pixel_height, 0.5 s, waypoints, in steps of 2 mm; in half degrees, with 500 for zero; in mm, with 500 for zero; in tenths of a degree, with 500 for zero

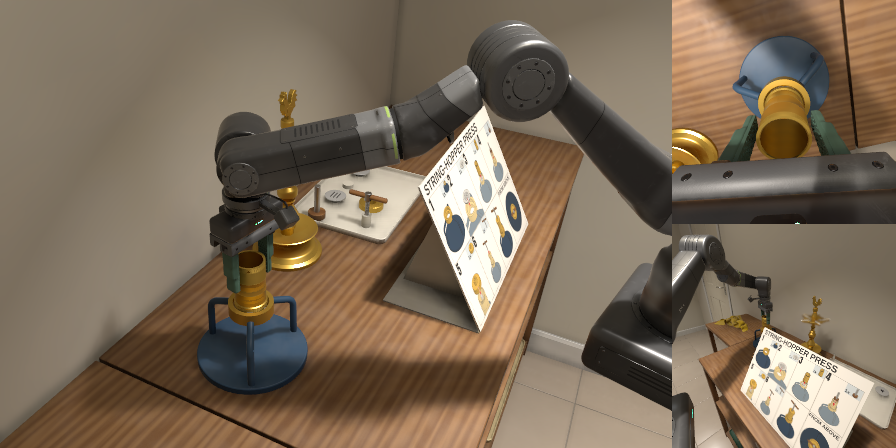R -110 605 787, 0 100 0, -61 0 -79, 60. Base. Camera 1596, 2 54 84, 100 -4 0

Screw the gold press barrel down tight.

R249272495500511500480 B500500500
